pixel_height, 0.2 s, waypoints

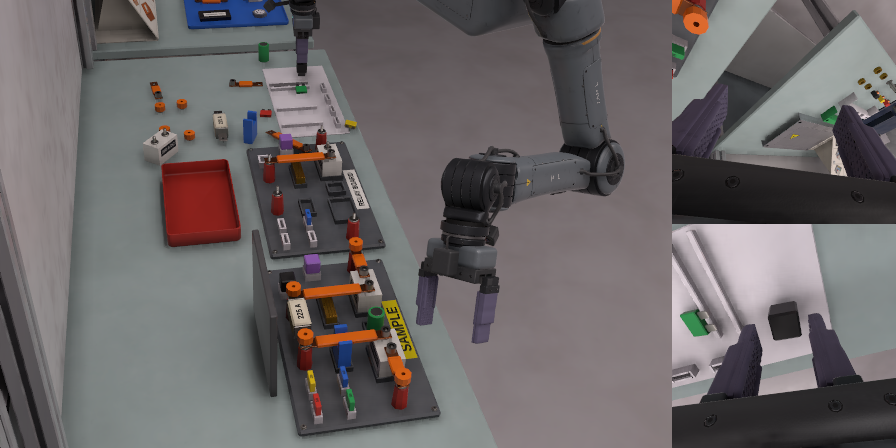R -47 1030 2065, 0 100 0, -9 0 100, 43. L 209 861 872, -7 86 -51, 67 -34 -66, 94. Base. Camera 1098, 3 61 79, 100 -5 0

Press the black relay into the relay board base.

R301059047500499500500 L451324237 B500500500
